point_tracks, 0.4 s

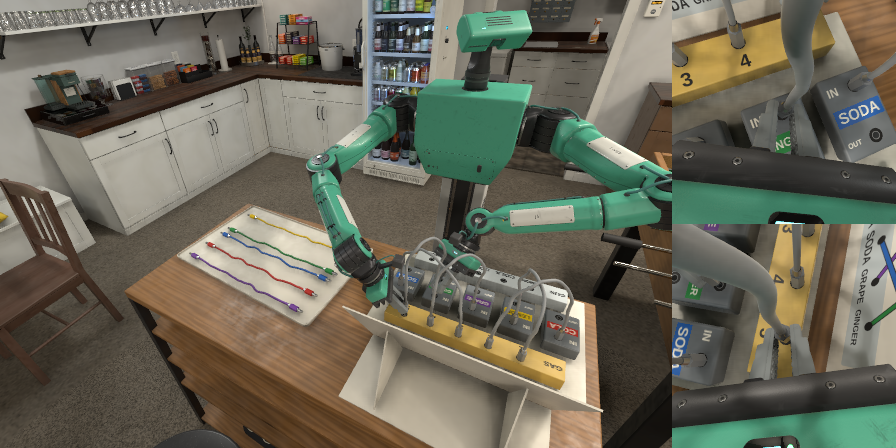R 173 213 886, 64 68 35, -17 58 -80, 14. L 280 172 936, -48 85 21, -51 -47 73, 14. Base. Camera 775, -5 -82 -57
0: (373.5, 276.1, 0.843)
1: (401.5, 299.9, 0.899)
2: (401.3, 309.8, 0.872)
10: (461.2, 249.1, 0.910)
11: (432.3, 281.9, 0.948)
12: (441.2, 289.2, 0.923)
base: (0.000, 0.000, 0.000)

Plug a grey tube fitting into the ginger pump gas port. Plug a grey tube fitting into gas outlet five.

0: (374.7, 281.6, 0.854)
1: (401.5, 307.1, 0.906)
2: (401.3, 313.1, 0.890)
10: (459.2, 254.6, 0.922)
11: (433.1, 288.5, 0.955)
12: (438.4, 292.9, 0.941)
